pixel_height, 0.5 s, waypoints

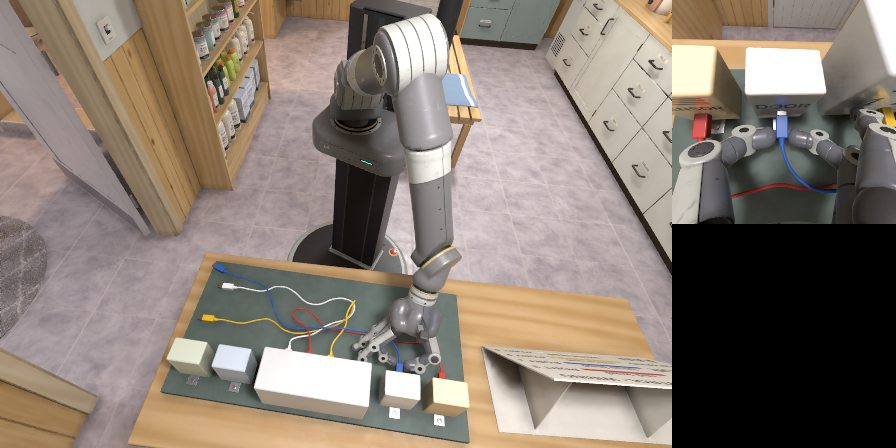R 176 827 253, -21 80 -57, -97 -8 24, 14, tips 0 -22 158, 30 95 176, 0 15 160, -30 104 173. Base. Camera 886, 3 78 63, 100 -4 0

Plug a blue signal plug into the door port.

R397364057500499500501t500501500i500520488m500502500r500510493 B500500500
